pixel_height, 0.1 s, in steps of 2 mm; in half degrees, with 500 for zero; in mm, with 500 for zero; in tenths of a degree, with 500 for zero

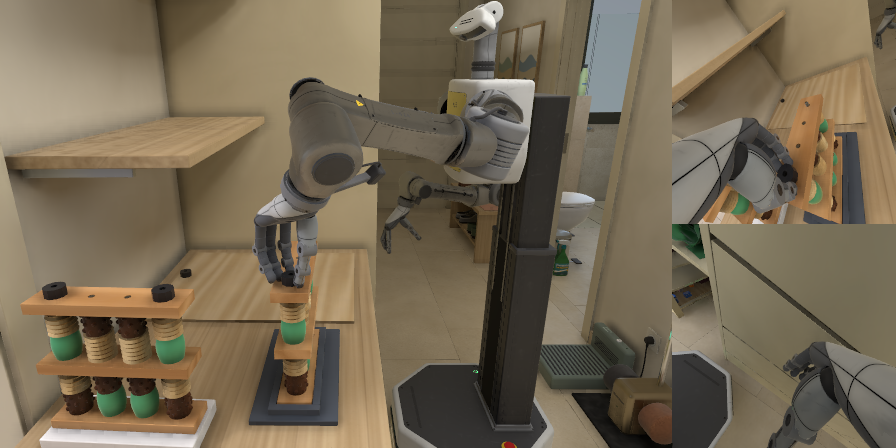R 249 608 1603, 38 93 0, -93 38 0, 104, tips 9 -10 133, 25 112 135, 7 113 135, -11 113 131. L -70 285 627, 0 100 0, 63 0 -77, 22, tips 16 -33 134, 26 -70 135, 6 -71 135, -12 -65 131. Base. Camera 1400, 0 31 95, 100 1 0

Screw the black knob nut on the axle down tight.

R403243396i500500500m500500500r500500500 L290273558500475500501t500501500i500499500m500499500r500499500 B500500500
